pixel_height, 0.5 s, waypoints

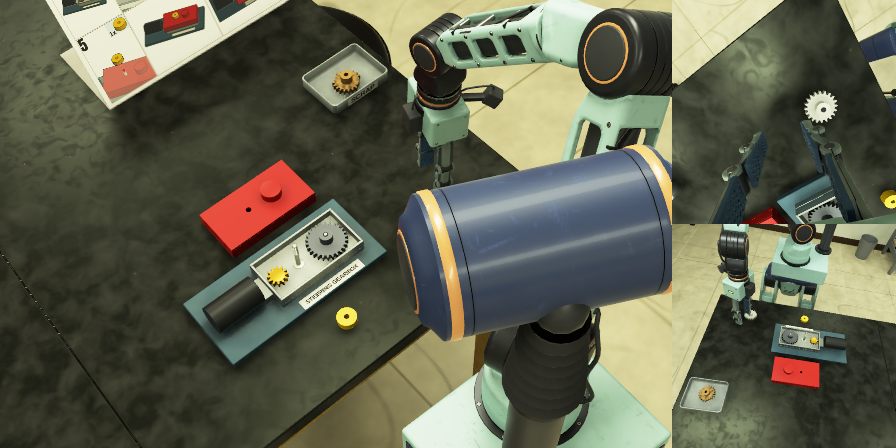R 53 1214 920, -4 100 0, 34 1 -94, 50. Base. Camera 1295, -7 83 56, 100 9 0

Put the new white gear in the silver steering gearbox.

R455201071501463496501 B500500500
